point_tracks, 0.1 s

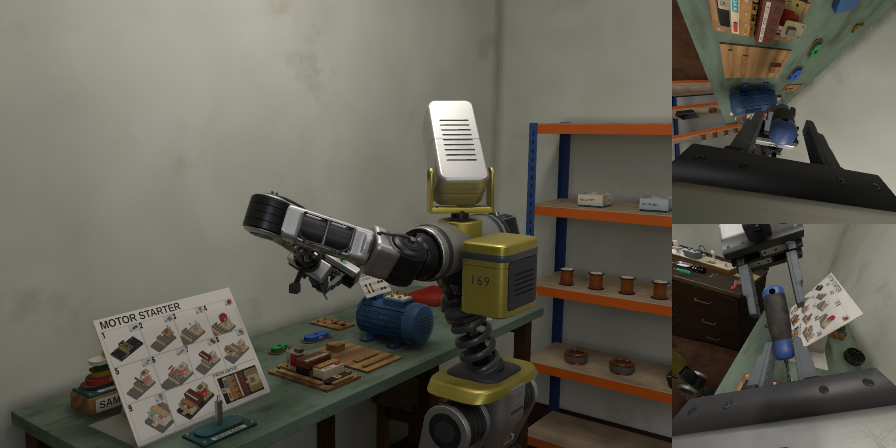R -41 171 1989, -55 43 -71, -81 -47 34, 25. L -57 150 1925, 10 46 88, -81 -48 34, 56. Base. Camera 717, 0 -99 -14
0: (343.7, 264.6, 2.074)
1: (326.7, 289.3, 1.981)
2: (313.5, 281.0, 1.996)
10: (307.9, 260.5, 1.819)
11: (302.6, 272.0, 1.938)
12: (325.1, 286.4, 1.912)
base: (0.000, 0.000, 0.000)

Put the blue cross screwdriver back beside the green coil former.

0: (343.9, 264.4, 2.074)
1: (323.1, 286.7, 1.985)
2: (317.3, 283.1, 1.992)
10: (307.0, 255.8, 1.794)
11: (301.7, 267.8, 1.913)
12: (324.5, 282.3, 1.887)
